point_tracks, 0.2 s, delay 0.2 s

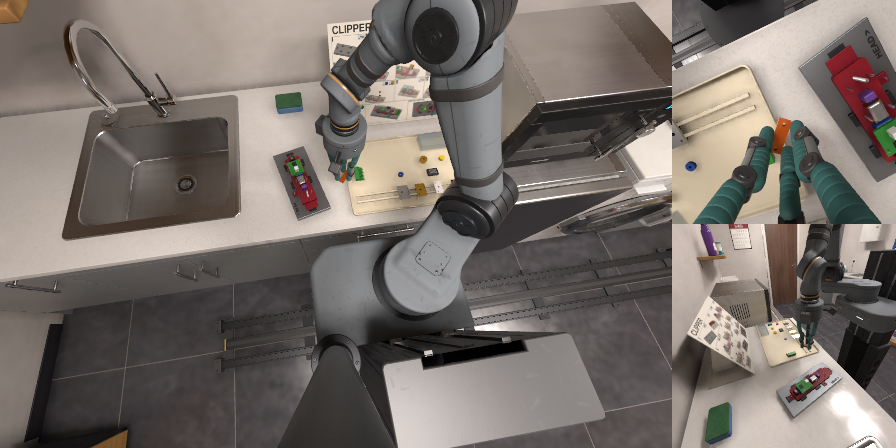R 21 -144 767, 1 37 93, -88 45 -16, 22. Base. Camera 764, 0 -36 -93
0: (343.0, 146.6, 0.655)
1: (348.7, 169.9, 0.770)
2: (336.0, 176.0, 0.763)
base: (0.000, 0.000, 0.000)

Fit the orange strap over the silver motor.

0: (300.9, 142.0, 0.664)
1: (309.4, 168.5, 0.776)
2: (302.5, 168.4, 0.776)
